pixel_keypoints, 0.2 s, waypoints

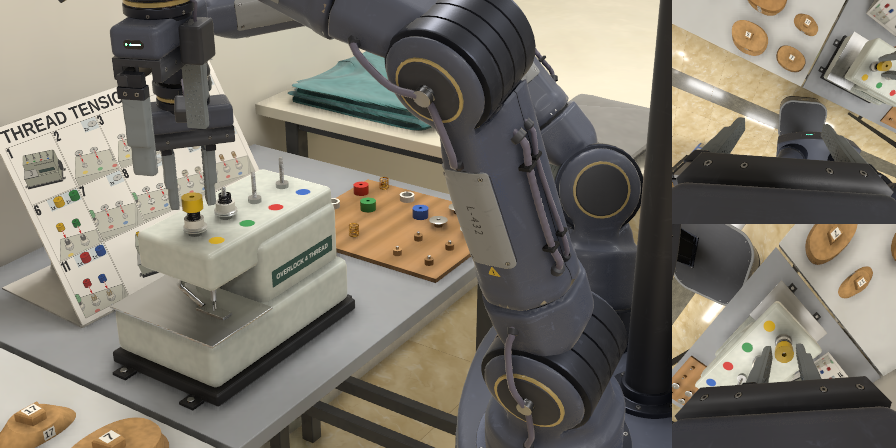R -179 -35 1389, 3 90 43, -97 13 -22, 34. L -153 -81 1051, 3 90 43, 28 -43 86, 110. Base. Camera 808, -3 -90 -43

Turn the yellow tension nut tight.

R347320500370454499341460501 L324183500
